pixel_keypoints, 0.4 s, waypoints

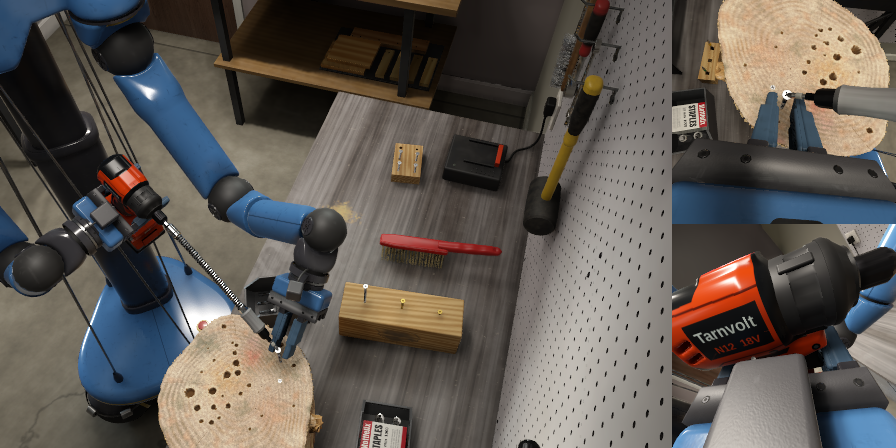R -336 -65 1053, 65 -62 45, 64 76 11, 65. L -94 217 1039, -33 93 17, -88 -37 30, 18. Base. Camera 1214, -2 -59 -80

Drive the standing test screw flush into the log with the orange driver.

R256504498296417499326468498 L468587500433669502460689497 B500500500
